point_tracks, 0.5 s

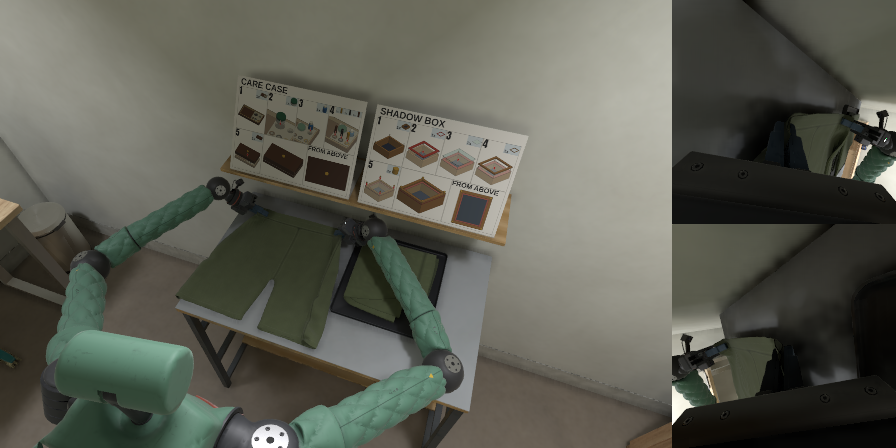R 9 38 1622, -59 8 80, 67 60 44, 3. L -285 -40 1687, 74 44 51, 65 -25 -72, 4. Base. Camera 2101, 1 -64 -77
0: (357.2, 231.0, 1.526)
1: (335.2, 231.1, 1.617)
2: (339.3, 234.8, 1.627)
10: (237.6, 198.6, 1.626)
11: (264.9, 212.1, 1.678)
12: (261.8, 213.7, 1.695)
base: (0.000, 0.000, 0.000)

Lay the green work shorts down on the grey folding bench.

0: (357.9, 231.3, 1.525)
1: (336.3, 231.6, 1.617)
2: (339.8, 234.8, 1.626)
10: (237.3, 198.2, 1.622)
11: (265.9, 210.9, 1.669)
12: (260.6, 213.6, 1.698)
